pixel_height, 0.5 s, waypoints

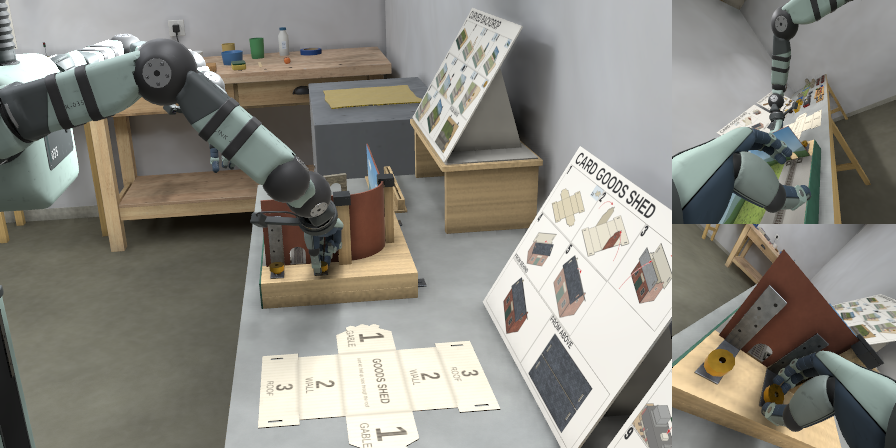R -53 524 1212, -3 99 11, 25 -10 96, 21, tips 13 21 105, 20 56 105, 5 54 106, -8 34 55. L -241 398 1423, -4 89 -44, -58 34 74, 39, tips 13 -13 105, 20 -65 106, 5 -65 106, -8 -34 56. Base. Camera 590, -2 35 94, 100 5 0

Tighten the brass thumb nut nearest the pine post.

R320262066500500500482t502520493i498485496m500490495r500501493 L221164192t500501500i500500500m500500500r500500500 B500500500
